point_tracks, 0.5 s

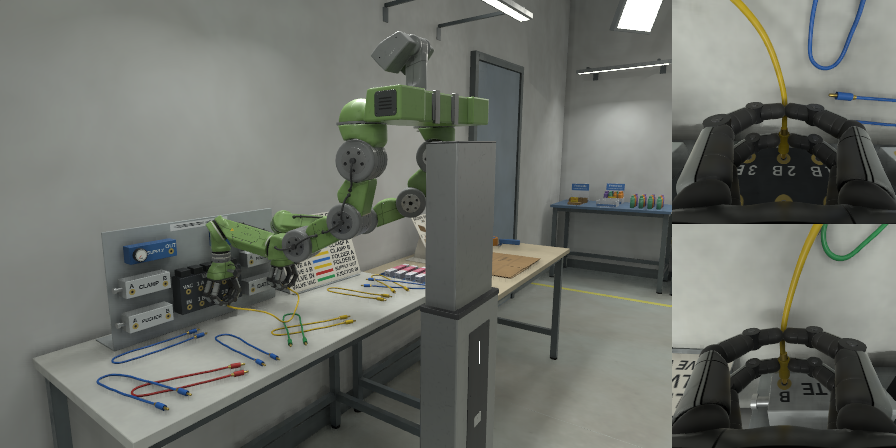R -198 242 1724, -1 98 19, -64 14 -75, 0, tips 19 -8 131, 18 7 131, -18 11 130, -18 -12 130. L -372 267 1519, 1 99 17, -64 13 -75, 0, tips 19 7 132, 18 -7 132, -18 -12 131, -18 12 131. Base. Camera 578, -2 -99 -16
0: (282.0, 256.5, 1.702)
1: (284.4, 286.7, 1.732)
2: (280.5, 288.0, 1.716)
3: (0.019, -0.008, 0.131)
4: (0.018, 0.007, 0.131)
5: (-0.018, 0.011, 0.130)
6: (-0.018, -0.012, 0.130)
10: (221.0, 268.3, 1.499)
11: (220.3, 304.2, 1.511)
12: (225.3, 302.6, 1.526)
13: (0.019, 0.007, 0.132)
14: (0.018, -0.007, 0.132)
15: (-0.018, -0.012, 0.131)
16: (-0.018, 0.012, 0.131)
base: (0.000, 0.000, 0.000)

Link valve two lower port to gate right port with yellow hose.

0: (280.4, 255.7, 1.707)
1: (282.4, 285.7, 1.738)
2: (278.5, 287.0, 1.723)
3: (0.018, 0.013, 0.113)
4: (0.018, -0.024, 0.102)
5: (-0.018, -0.018, 0.106)
6: (-0.018, 0.018, 0.106)
10: (219.7, 267.3, 1.503)
11: (218.3, 302.7, 1.518)
12: (223.3, 301.2, 1.533)
13: (0.018, -0.016, 0.112)
14: (0.018, 0.026, 0.101)
15: (-0.018, 0.019, 0.105)
16: (-0.018, -0.019, 0.105)
